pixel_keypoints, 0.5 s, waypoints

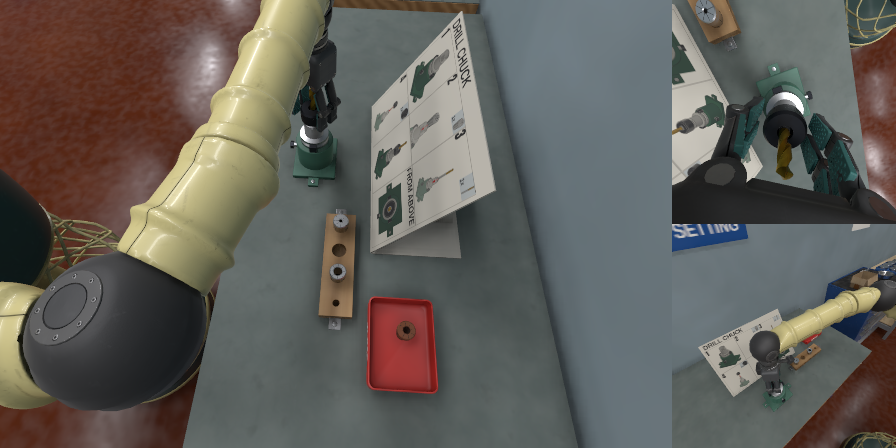R -46 -231 683, -1 45 89, -77 -57 28, 60. Camera 668, 1 -45 -89

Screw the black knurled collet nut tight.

R473251500483336509469322491
